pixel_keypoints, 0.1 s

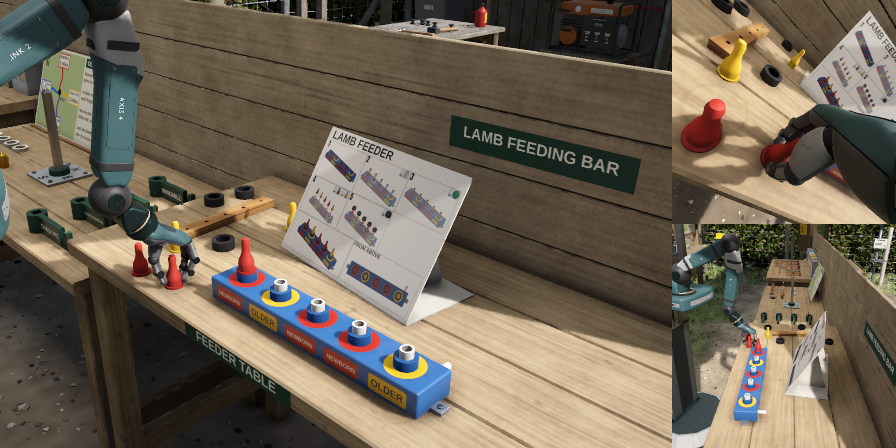R -334 107 1397, -1 91 41, 81 -23 54, 25, tips 15 24 124, 24 65 125, 6 64 126. Base. Camera 698, 1 -91 -41

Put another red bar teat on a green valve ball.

R333493498331575501346569495t500510498i500496499m500494498 B500500500
